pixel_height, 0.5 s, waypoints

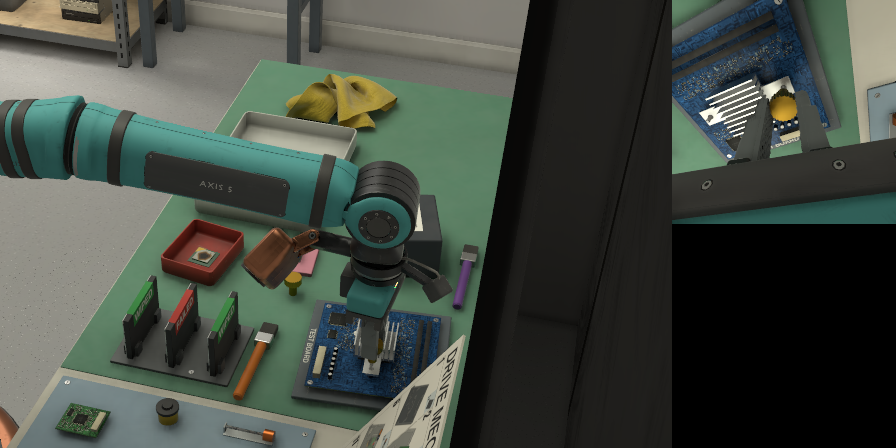R 82 978 1040, 0 100 0, -33 0 -95, 23. Camera 1056, 2 60 80, 100 -3 0

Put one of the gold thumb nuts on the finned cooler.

R372343074500500500477
